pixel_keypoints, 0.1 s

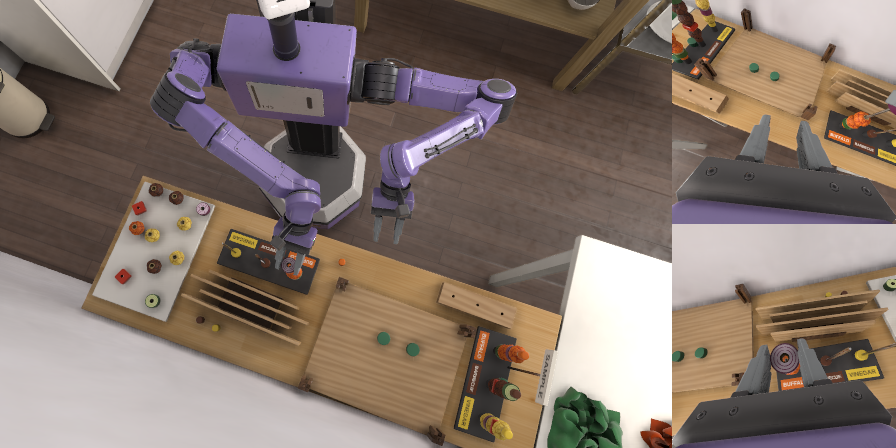R -120 104 1087, -22 78 58, -94 -32 8, 38. L 125 30 1075, -8 82 57, -99 -12 3, 39. Base. Camera 1303, 0 -23 -97

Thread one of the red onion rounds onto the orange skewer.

R461507513462566513443556512 L556455500 B500500500
